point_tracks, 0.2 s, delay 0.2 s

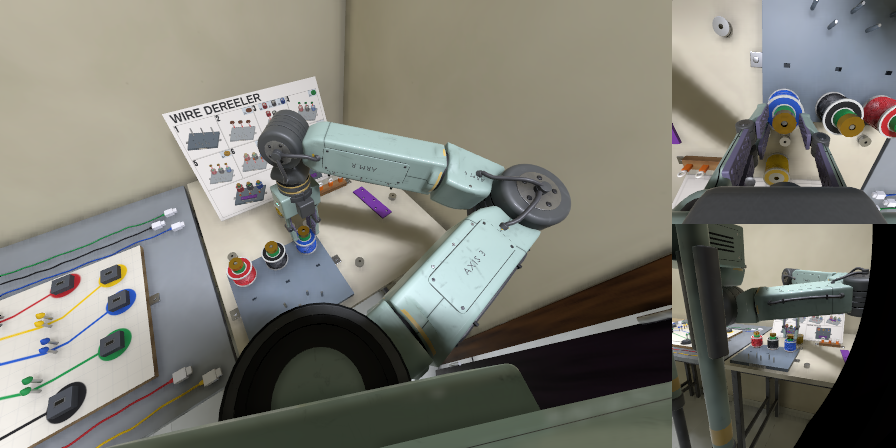R -80 13 563, 0 60 80, -82 46 -34, 38. Base. Head -10 54. Camera 1337, 0 -59 -81
0: (295.4, 194.0, 0.466)
1: (312.5, 222.7, 0.572)
2: (291.7, 233.9, 0.553)
base: (0.000, 0.000, 0.000)
head: (-0.166, 0.938)

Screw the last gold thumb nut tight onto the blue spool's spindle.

0: (295.2, 193.9, 0.466)
1: (303.3, 218.5, 0.579)
2: (301.1, 238.1, 0.545)
